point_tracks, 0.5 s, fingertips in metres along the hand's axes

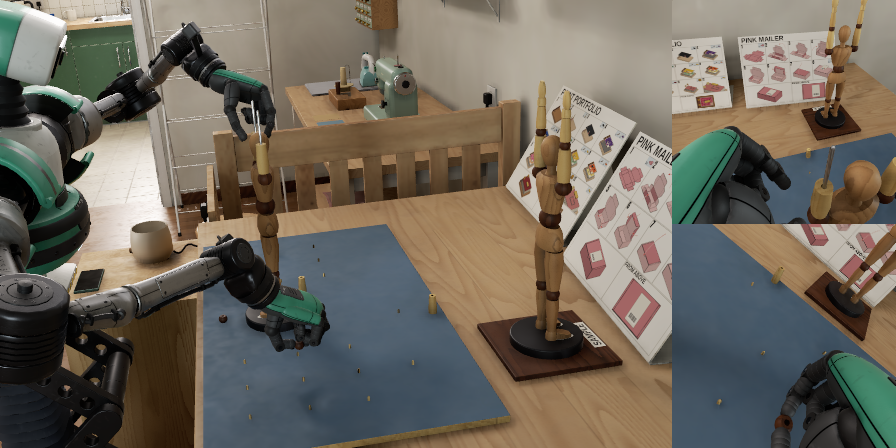R -57 201 1219, 3 89 45, 94 -18 28, 3, tips 18 33 106, 18 58 108, 6 44 63, -10 41 57, -22 41 51. L -147 -166 1377, 19 96 -23, -98 15 -16, 16, tips 15 -25 124, 15 -69 126, 7 -44 74, -10 -40 66, -21 -39 60. Base. Camera 679, -7 -93 -36
0: (295.3, 284.2, 1.165)
1: (292.7, 349.9, 1.215)
2: (306.7, 346.6, 1.222)
3 thumb: (0.018, 0.033, 0.106)
4 index: (0.018, 0.058, 0.108)
5 middle: (0.006, 0.044, 0.063)
6 ring: (-0.010, 0.041, 0.057)
7 little: (-0.022, 0.041, 0.051)
10: (243.2, 70.9, 1.404)
11: (243.8, 132.5, 1.374)
12: (263.6, 129.9, 1.380)
13 thumb: (0.015, -0.025, 0.124)
14 index: (0.015, -0.069, 0.126)
15 middle: (0.007, -0.044, 0.074)
16 ring: (-0.010, -0.040, 0.066)
17 little: (-0.021, -0.039, 0.060)
base: (0.000, 0.000, 0.000)

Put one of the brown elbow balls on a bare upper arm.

0: (283.8, 205.4, 1.152)
1: (282.5, 275.0, 1.203)
2: (294.6, 272.5, 1.208)
3 thumb: (0.018, 0.036, 0.105)
4 index: (0.019, 0.053, 0.106)
5 middle: (0.006, 0.045, 0.063)
6 ring: (-0.010, 0.044, 0.056)
7 little: (-0.021, 0.041, 0.052)
10: (231.1, 114.9, 1.399)
11: (239.1, 179.5, 1.387)
12: (257.6, 175.3, 1.402)
13 thumb: (0.015, -0.026, 0.124)
14 index: (0.015, -0.068, 0.126)
15 middle: (0.007, -0.044, 0.073)
